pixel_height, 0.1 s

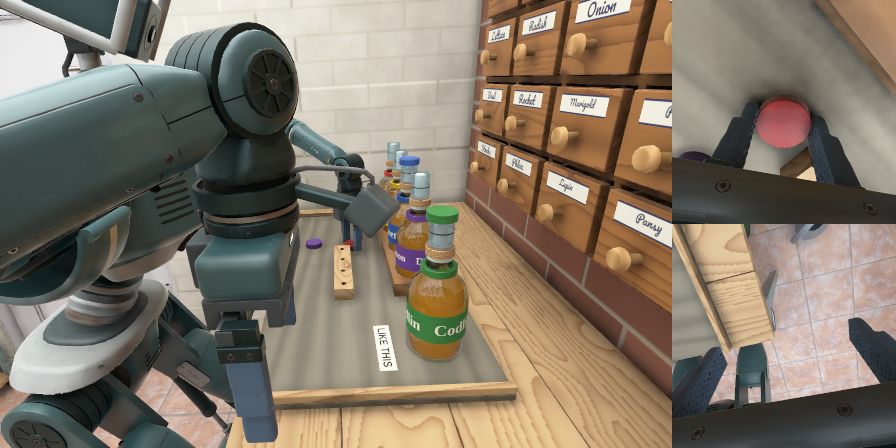R -62 209 228, 0 100 0, 0 0 -100, 110. L 22 416 877, 0 100 0, 50 0 -86, 45. Base. Camera 443, -2 38 93, 100 5 0

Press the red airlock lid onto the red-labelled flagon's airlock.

R274357233 L351241028500500500496 B500500500
